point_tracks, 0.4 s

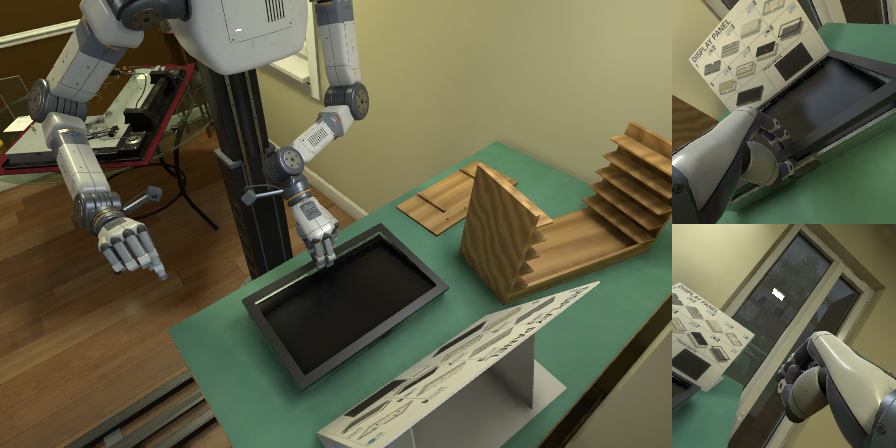R -302 86 721, 59 81 -8, 35 -34 -87, 0, tips 21 44 80, 17 48 125, 6 43 74, -10 40 66, -23 39 60. L -39 81 944, 14 82 55, -57 -39 72, 14, tips 14 -33 123, 23 -62 125, 6 -62 125, -10 -43 56, -22 -41 51. Base. Camera 763, -5 -74 -68
0: (120.9, 216.9, 0.731)
1: (159.1, 274.6, 0.730)
2: (159.0, 271.9, 0.712)
3: (0.021, 0.044, 0.080)
4: (0.017, 0.048, 0.125)
5: (0.006, 0.043, 0.074)
6: (-0.010, 0.040, 0.066)
7: (-0.023, 0.039, 0.060)
10: (307.9, 214.6, 0.878)
11: (313.4, 255.7, 0.956)
12: (321.6, 262.5, 0.932)
13: (0.014, -0.033, 0.123)
14: (0.023, -0.062, 0.125)
15: (0.006, -0.062, 0.125)
16: (-0.010, -0.043, 0.056)
17: (-0.022, -0.041, 0.051)
base: (0.000, 0.000, 0.000)

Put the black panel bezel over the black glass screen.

0: (120.9, 216.9, 0.730)
1: (159.1, 274.6, 0.730)
2: (159.0, 271.8, 0.712)
4: (0.018, 0.049, 0.124)
10: (306.9, 216.5, 0.890)
11: (315.0, 259.5, 0.960)
12: (319.8, 263.2, 0.945)
13: (0.017, -0.053, 0.116)
14: (0.022, -0.051, 0.122)
15: (0.005, -0.051, 0.120)
17: (-0.021, -0.041, 0.052)
